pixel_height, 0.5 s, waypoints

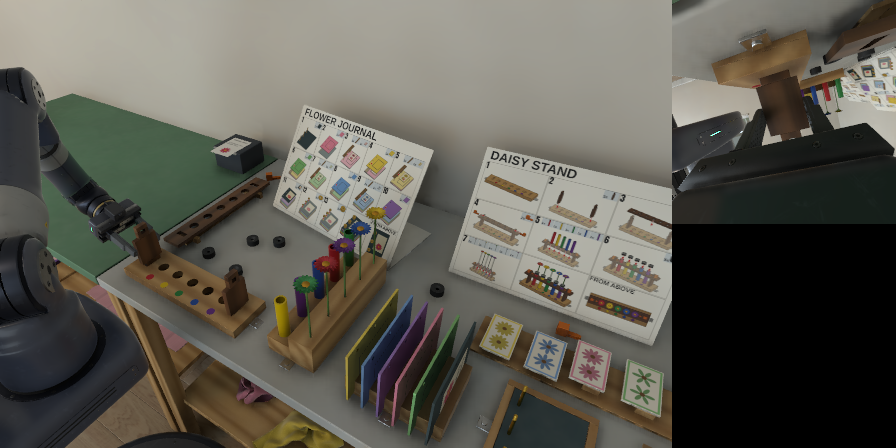R -471 654 810, 78 37 -50, 54 -1 84, 55. Base. Camera 727, -1 60 80, 100 2 0

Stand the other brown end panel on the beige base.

R144246061500501501490 B500499500
